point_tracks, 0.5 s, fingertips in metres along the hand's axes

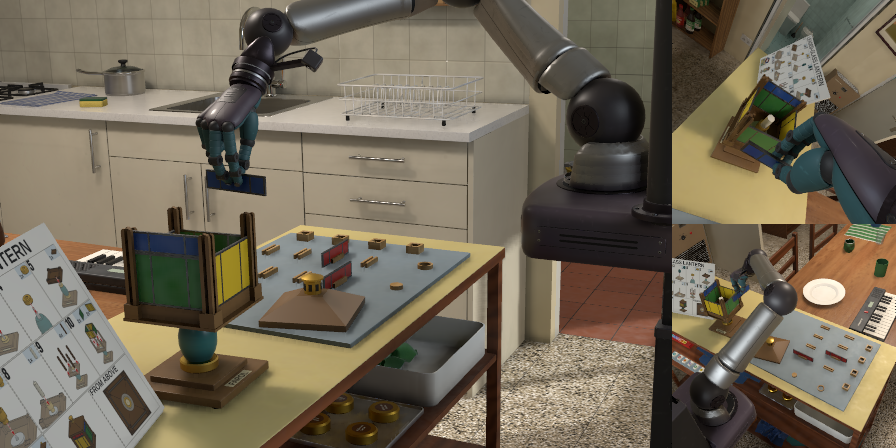R -151 -73 1535, 1 97 22, -53 19 -83, 0, tips 15 40 124, 24 53 126, 6 54 125, -10 42 56, -22 42 51. Base. Camera 1460, -3 -97 -26
0: (232.2, 94.5, 1.508)
1: (238.6, 173.4, 1.543)
2: (230.5, 175.5, 1.527)
3 thumb: (0.015, 0.040, 0.124)
4 index: (0.024, 0.053, 0.126)
5 middle: (0.006, 0.054, 0.125)
6 ring: (-0.010, 0.042, 0.056)
7 little: (-0.022, 0.042, 0.051)
base: (0.000, 0.000, 0.000)

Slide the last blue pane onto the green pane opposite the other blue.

0: (204.3, 102.0, 1.440)
1: (210.4, 184.4, 1.475)
2: (203.8, 186.7, 1.457)
3 thumb: (0.017, 0.056, 0.118)
4 index: (0.022, 0.045, 0.122)
5 middle: (0.005, 0.046, 0.121)
7 little: (-0.021, 0.041, 0.051)
